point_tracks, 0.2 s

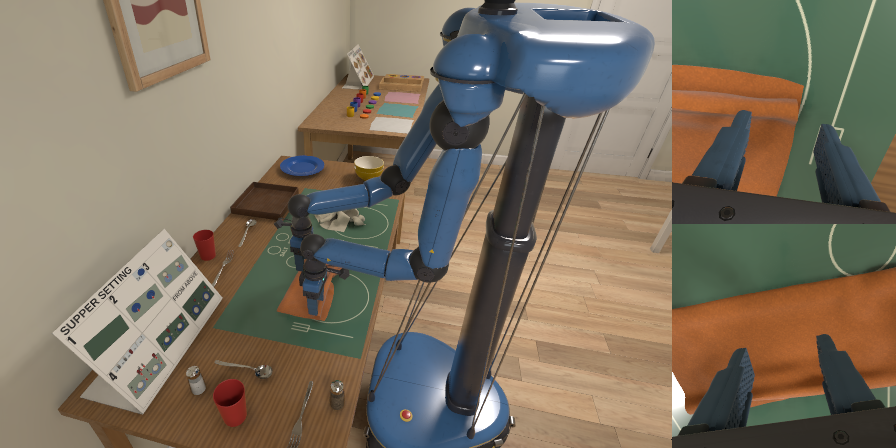R -111 129 1354, 0 83 56, 28 -54 79, 54. L -62 250 1239, 0 83 56, -25 55 -80, 54. Base. Camera 1719, -1 -83 -56
0: (300.7, 232.3, 1.286)
1: (298.8, 267.6, 1.325)
2: (306.3, 254.2, 1.383)
10: (314.0, 273.9, 1.171)
11: (311.7, 311.4, 1.209)
12: (318.6, 294.6, 1.268)
base: (0.000, 0.000, 0.000)

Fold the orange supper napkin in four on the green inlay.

0: (302.6, 232.5, 1.285)
1: (300.5, 267.9, 1.323)
2: (308.0, 254.4, 1.382)
10: (315.9, 274.1, 1.170)
11: (313.5, 311.6, 1.208)
12: (320.3, 294.7, 1.267)
base: (0.005, 0.000, 0.000)
